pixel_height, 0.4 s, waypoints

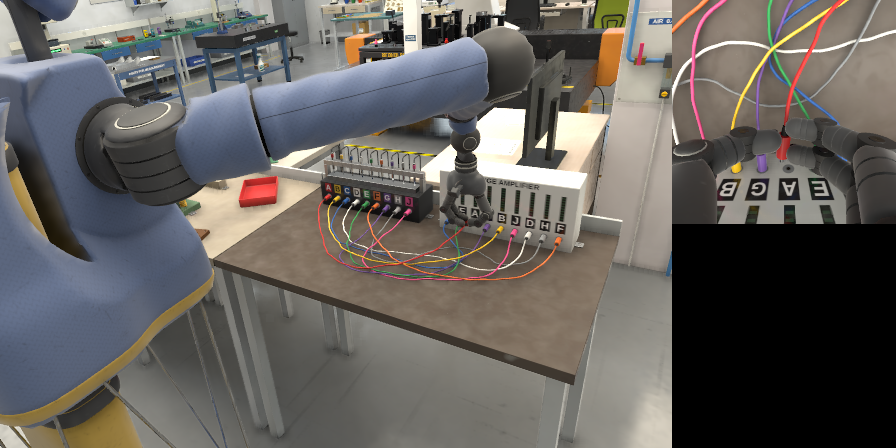R 308 701 1255, 5 100 5, -78 1 63, 4, tips 0 -14 159, 15 10 160, -15 14 161. Base. Camera 779, -5 47 88, 99 10 0

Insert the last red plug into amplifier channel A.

R469228044500482500496t500518488i500487493m500483491 B500500500
